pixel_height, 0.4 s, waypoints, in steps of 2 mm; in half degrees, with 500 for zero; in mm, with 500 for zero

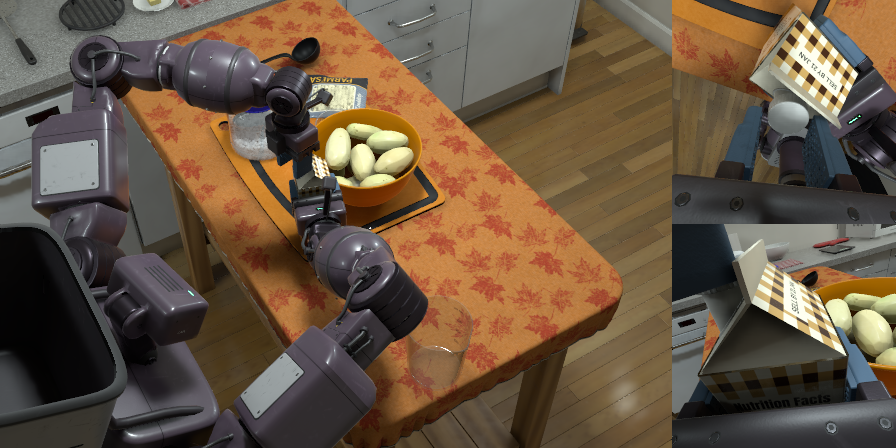R -83 1264 1245, -20 0 98, 98 -1 20, 69. L -115 1180 1228, -1 100 0, 67 1 -74, 38. Camera 2329, -2 74 67, 100 3 0

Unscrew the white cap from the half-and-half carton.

R312186533500500500490 L292159575501557500498
